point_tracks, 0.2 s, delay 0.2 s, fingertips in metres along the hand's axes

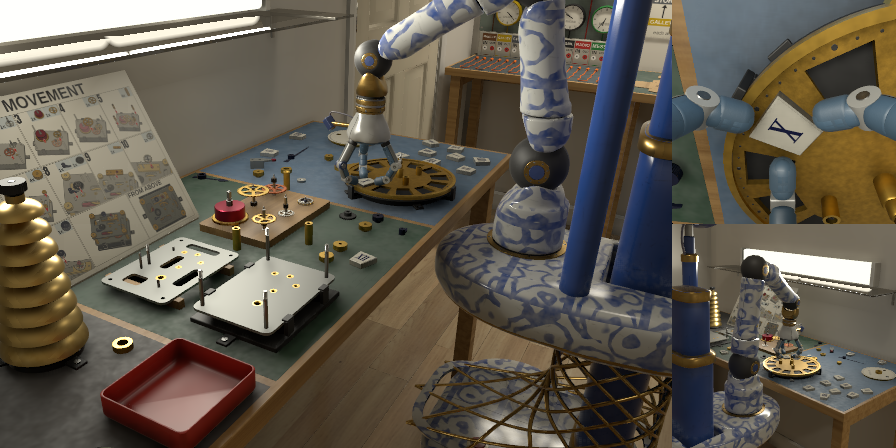R 61 -86 1301, -4 93 36, 83 -17 53, 40, tips 0 -28 132, 25 13 132, -25 13 132. Base. Camera 1269, 2 -91 -41
0: (368.1, 124.9, 1.257)
1: (352.6, 183.6, 1.285)
2: (375.9, 179.7, 1.317)
3 thumb: (0.000, -0.028, 0.132)
4 index: (0.025, 0.013, 0.132)
5 middle: (-0.025, 0.013, 0.132)
base: (0.000, 0.000, 0.000)

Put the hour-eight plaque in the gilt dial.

0: (368.1, 122.8, 1.255)
1: (352.2, 181.6, 1.282)
2: (376.4, 177.7, 1.316)
3 thumb: (0.000, -0.030, 0.133)
4 index: (0.025, 0.014, 0.132)
5 middle: (-0.026, 0.015, 0.133)
